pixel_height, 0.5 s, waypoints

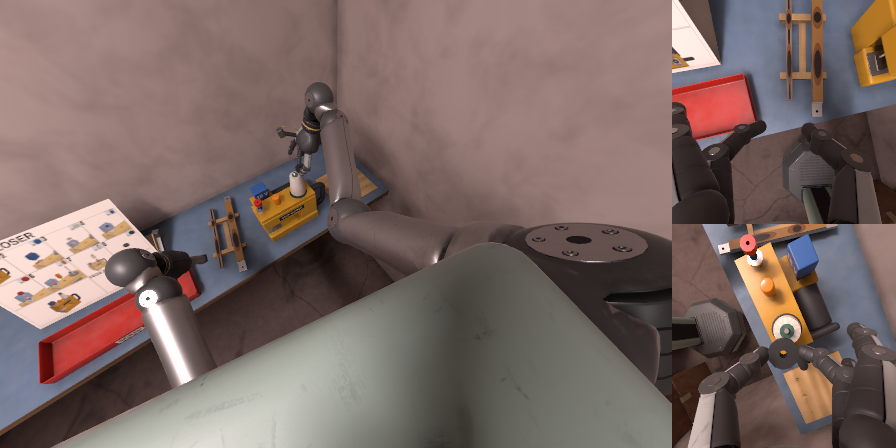R -120 553 569, -32 94 -10, -28 0 96, 30, tips 0 -25 145, 23 77 145, 0 22 146, -23 77 145. L -437 640 250, -13 91 39, 95 0 32, 40, tips 0 30 145, 23 -102 129, 0 -28 146, -23 -103 129. Base. Camera 843, 0 85 52, 100 0 0

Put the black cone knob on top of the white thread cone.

R297166289500500500485t500511497i500500500m500484495r500500500 L190263203500500500501t500501500i500499500m500499500r500501501 B500500500
